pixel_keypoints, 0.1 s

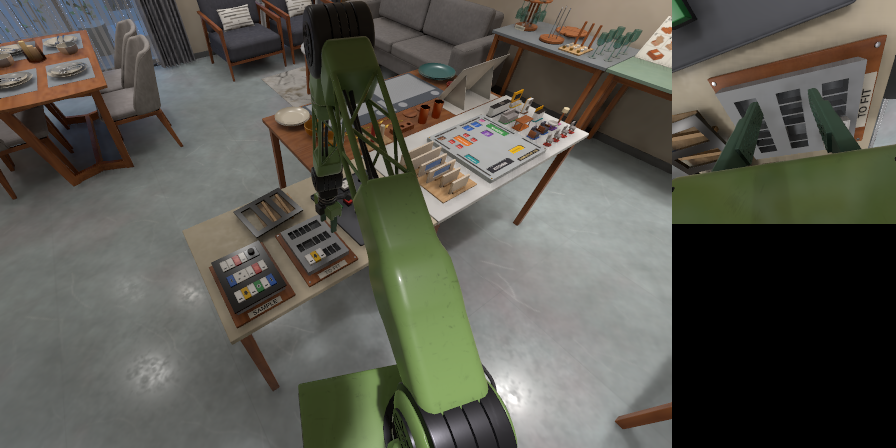R -30 4 1197, 0 66 75, 58 61 -54, 60. Head -11 49. Camera 987, 0 -66 -75

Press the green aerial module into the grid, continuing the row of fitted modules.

R495452533489476530500493532 E500500
